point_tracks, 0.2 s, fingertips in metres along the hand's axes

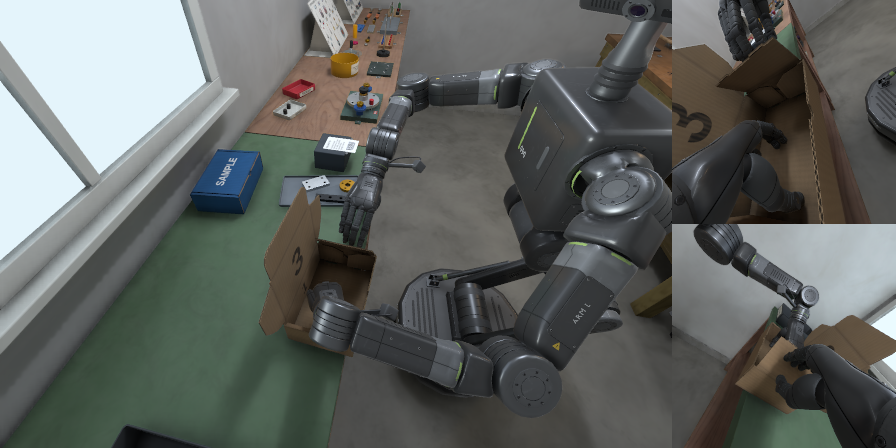R 67 16 769, -16 84 52, -30 47 -83, 35, tips 24 57 117, 23 107 124, 4 106 125, -13 107 122, -28 104 103. L -8 212 712, -3 67 74, 14 74 -66, 74, tips 15 -2 124, 24 -92 125, 6 -91 125, -10 -40 66, -22 -39 60. Base. Camera 1489, 0 -67 -74
0: (372.1, 186.7, 0.706)
1: (363.9, 224.3, 0.792)
2: (359.0, 234.7, 0.746)
3 thumb: (0.024, 0.057, 0.117)
4 index: (0.023, 0.107, 0.124)
5 middle: (0.004, 0.106, 0.125)
6 ring: (-0.013, 0.107, 0.122)
7 little: (-0.028, 0.104, 0.103)
10: (332.8, 287.7, 0.623)
11: (334.2, 333.4, 0.681)
12: (328.8, 295.6, 0.743)
13 thumb: (0.015, -0.002, 0.124)
14 index: (0.024, -0.092, 0.125)
15 middle: (0.006, -0.091, 0.125)
16 ring: (-0.010, -0.040, 0.066)
17 little: (-0.022, -0.039, 0.060)
base: (0.000, 0.000, 0.000)

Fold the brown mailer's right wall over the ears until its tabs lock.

0: (367.1, 192.7, 0.707)
1: (359.5, 229.4, 0.793)
2: (354.2, 240.4, 0.747)
3 thumb: (0.024, 0.057, 0.116)
4 index: (0.023, 0.108, 0.123)
5 middle: (0.004, 0.107, 0.125)
10: (333.1, 289.9, 0.631)
11: (335.1, 335.4, 0.687)
12: (329.9, 298.2, 0.750)
13 thumb: (0.016, -0.003, 0.125)
15 middle: (0.007, -0.094, 0.126)
17 little: (-0.021, -0.039, 0.060)
